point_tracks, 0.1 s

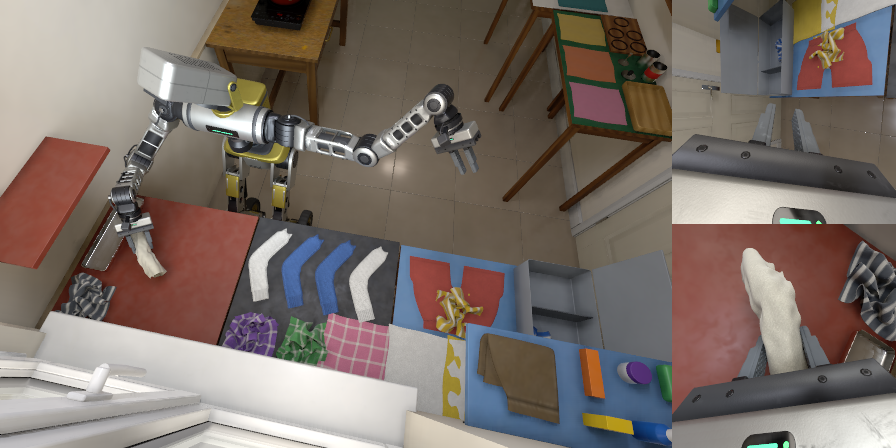R -708 85 1193, 1 87 50, -84 27 -46, 44. L 367 -154 901, 52 77 38, -63 4 77, 25. Base. Camera 1980, 2 -44 -90
0: (131.1, 217.6, 1.134)
1: (151.1, 243.7, 1.208)
2: (131.8, 249.0, 1.178)
10: (451.0, 129.4, 0.855)
11: (460.0, 168.7, 0.919)
12: (475.3, 165.9, 0.884)
base: (0.000, 0.000, 0.000)

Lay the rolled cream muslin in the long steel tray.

0: (128.4, 213.9, 1.140)
1: (144.6, 241.1, 1.212)
2: (126.3, 243.9, 1.187)
10: (451.1, 129.6, 0.856)
11: (460.0, 168.9, 0.919)
12: (475.3, 166.1, 0.884)
